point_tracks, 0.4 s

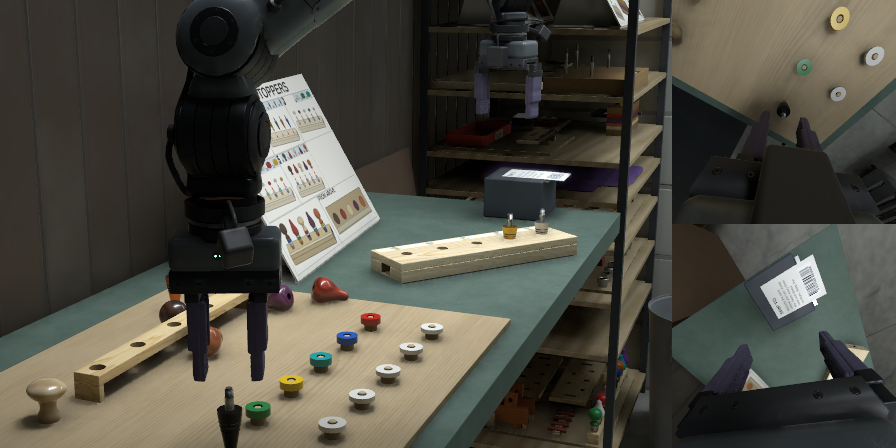R 309 -208 1878, 1 97 23, 75 15 -64, 94. L -96 126 934, 0 97 24, 100 -1 1, 40. Base. Camera 439, -1 -97 -23
0: (507.7, 41.0, 1.850)
1: (479.1, 105.7, 1.914)
2: (533.1, 110.6, 1.841)
10: (224.5, 233.4, 0.906)
11: (261.5, 362.4, 0.934)
12: (194.9, 362.8, 0.934)
base: (0.000, 0.000, 0.000)

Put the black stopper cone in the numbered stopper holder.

0: (507.7, 40.9, 1.850)
1: (479.1, 105.7, 1.914)
2: (533.1, 110.6, 1.841)
10: (222.6, 264.3, 0.913)
11: (260.5, 391.0, 0.942)
12: (194.5, 392.0, 0.941)
